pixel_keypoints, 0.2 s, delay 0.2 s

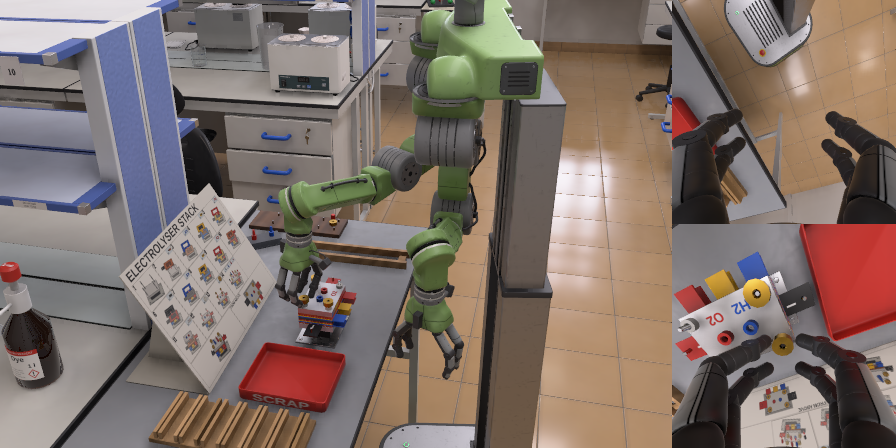R -87 168 1704, -2 86 51, -61 39 -69, 26, tips 18 -21 146, 18 21 147, -18 21 147, -18 -21 146. L 187 274 1468, 4 88 48, 79 27 -56, 93, tips 18 54 147, 18 -54 147, -18 -55 146, -18 55 147. Base. Camera 1076, -4 -88 -48

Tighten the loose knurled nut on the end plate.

R462541500460600497464614495t500500500i500501500m500500500r500500500 L591626500615714499566682501t500500500i500499500m500499500r500501500 B500500500
